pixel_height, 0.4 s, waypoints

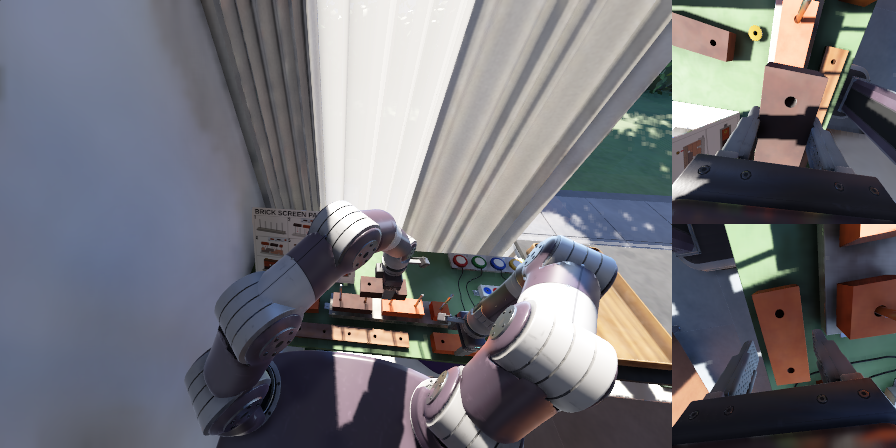R 393 817 226, -1 100 0, 7 0 100, 68. L 161 692 349, 1 100 -1, -9 0 -100, 55. Base. Camera 888, 0 74 67, 100 0 0

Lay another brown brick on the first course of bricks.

R454340054 L383294141500500500490 B500500500
